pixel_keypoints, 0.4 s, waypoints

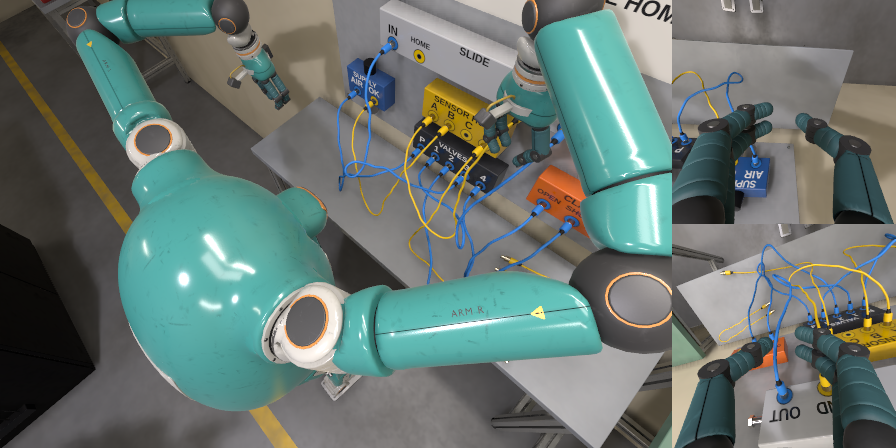R 282 -119 582, 19 46 87, -48 -73 49, 24, tips 0 -21 145, 12 20 146, -12 20 146. L -156 -322 920, 23 40 89, -68 -59 44, 25, tips 0 22 145, 12 -20 146, -12 -21 146. Base. Camera 1675, -13 -49 -86

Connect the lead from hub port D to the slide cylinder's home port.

R689454585674530568666492569t500500500i500500500m500501501 L419255500433305502445318498t500500500i500500500m500500500 B500500500
